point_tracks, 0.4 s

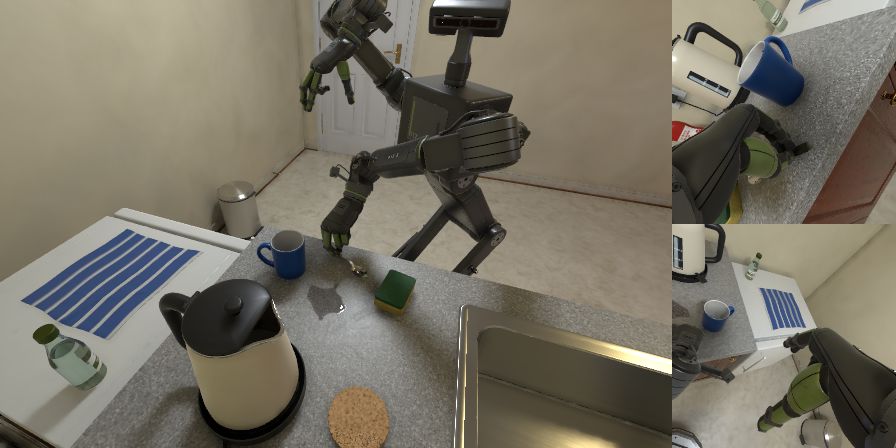R -15 -300 750, 0 78 62, -91 26 -33, 96, tips 15 -12 123, 23 105 124, 6 106 125, -11 43 90, -23 48 96. L 4 66 787, 7 88 47, 73 -37 58, 0, tips 15 -43 123, 23 -54 125, 7 -55 124, -10 -43 57, -22 -41 52. Camera 559, 0 -78 -62
0: (328.2, 46.3, 0.675)
1: (349.7, 98.9, 0.769)
2: (306.9, 104.9, 0.731)
3: (0.015, -0.012, 0.123)
4: (0.023, 0.105, 0.124)
5: (0.006, 0.106, 0.125)
6: (-0.011, 0.043, 0.090)
7: (-0.023, 0.048, 0.096)
10: (333.0, 206.5, 0.731)
11: (339.2, 246.6, 0.793)
12: (333.7, 249.8, 0.781)
13: (0.015, -0.043, 0.123)
14: (0.023, -0.054, 0.125)
15: (0.007, -0.055, 0.124)
16: (-0.010, -0.043, 0.057)
17: (-0.022, -0.041, 0.052)

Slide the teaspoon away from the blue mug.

0: (328.3, 46.3, 0.676)
1: (349.8, 98.9, 0.769)
2: (307.0, 104.9, 0.731)
3: (0.015, -0.008, 0.124)
4: (0.023, 0.100, 0.125)
5: (0.006, 0.102, 0.125)
6: (-0.010, 0.040, 0.068)
7: (-0.021, 0.039, 0.060)
10: (333.0, 206.6, 0.731)
11: (339.2, 246.7, 0.793)
12: (333.6, 249.9, 0.781)
13: (0.016, -0.045, 0.122)
14: (0.023, -0.054, 0.124)
15: (0.006, -0.053, 0.124)
17: (-0.021, -0.041, 0.052)
